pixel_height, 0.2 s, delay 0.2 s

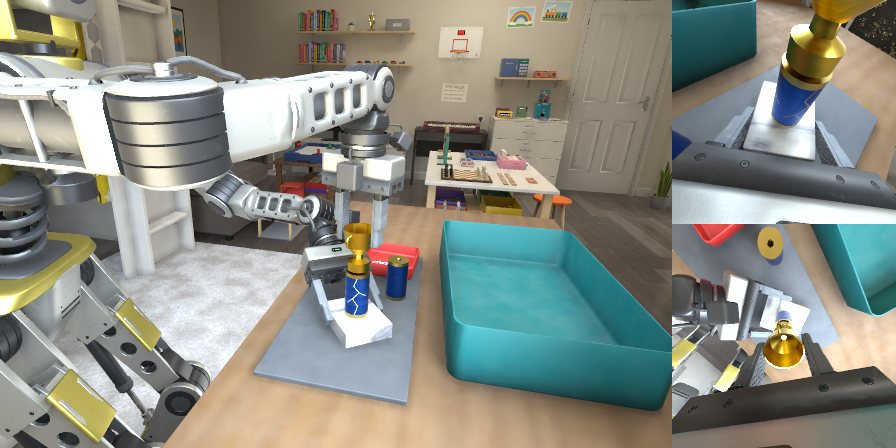R 40 215 564, 0 100 0, 83 0 -56, 49. L 36 355 576, 31 56 -77, -92 -1 -38, 80. Base. Camera 384, 1 33 94, 100 -2 0

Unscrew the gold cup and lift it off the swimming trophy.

R358233169500396500492 L352310029500500499490 B500500500
